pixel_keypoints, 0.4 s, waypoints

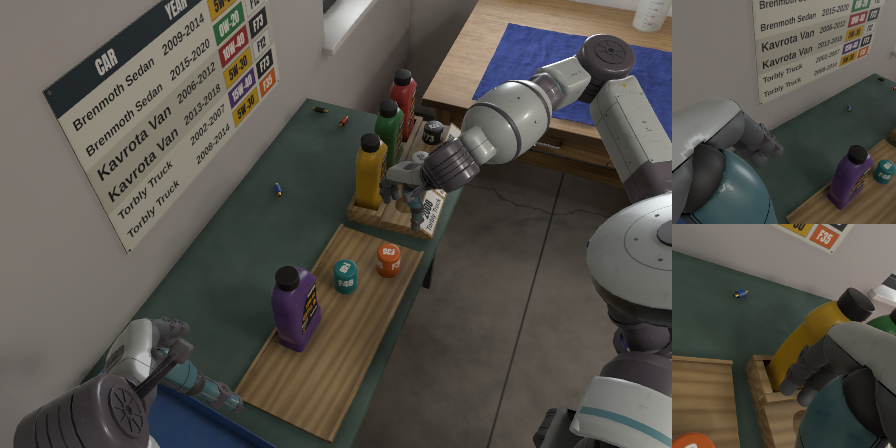R 156 -34 1313, 4 66 75, -51 -64 58, 83, tips 21 6 153, 30 109 155, 5 109 154. L -177 185 733, 47 34 81, 65 49 -58, 119, tips 21 14 152, 30 -130 154, 6 -130 154. Camera 1132, -4 -66 -75

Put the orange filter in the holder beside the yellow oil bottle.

R554467494568542494537499494t500500500i500500500m500500500 L295687500
